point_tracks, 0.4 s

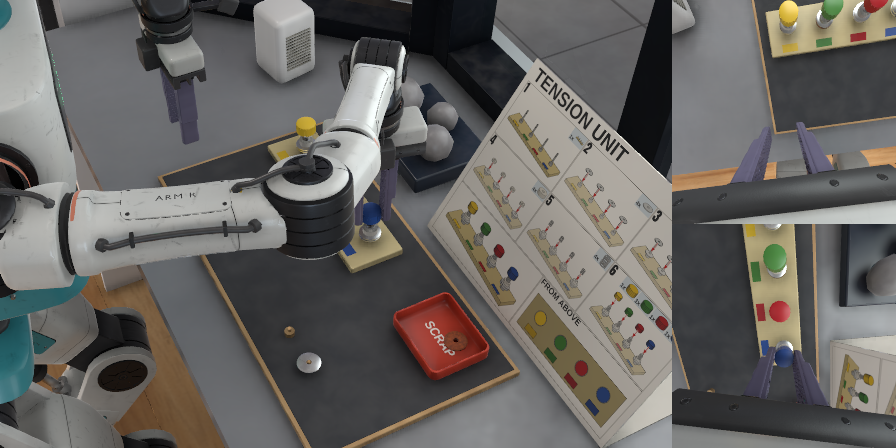R 49 -17 1361, -1 68 73, 97 -17 17, 29. L -224 -147 1419, 0 68 73, 46 65 -60, 42. Base. Camera 1066, 1 -68 -73
0: (373.0, 148.0, 1.273)
1: (353.2, 213.5, 1.357)
2: (386.6, 207.8, 1.365)
10: (172.6, 57.2, 1.331)
11: (190.2, 135.5, 1.401)
12: (175.0, 110.6, 1.438)
base: (0.000, 0.000, 0.000)

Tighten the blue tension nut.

0: (373.2, 147.0, 1.273)
1: (342.7, 216.7, 1.351)
2: (396.6, 202.7, 1.370)
10: (172.6, 57.0, 1.331)
11: (190.2, 135.3, 1.401)
12: (175.0, 110.4, 1.438)
